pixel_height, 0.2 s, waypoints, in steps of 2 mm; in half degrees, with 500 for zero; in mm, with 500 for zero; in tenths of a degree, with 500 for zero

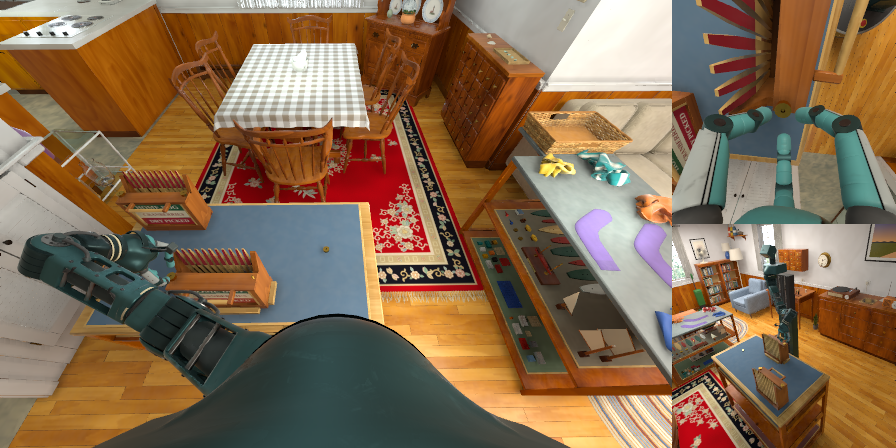R -475 596 274, -2 100 4, -40 3 -92, 33, tips 0 -25 153, 21 12 152, -21 12 152. Base. Camera 1692, 0 81 59, 100 0 0

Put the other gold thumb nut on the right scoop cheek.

R151263562497502510503t500499500i501500500m499501500 B500500500
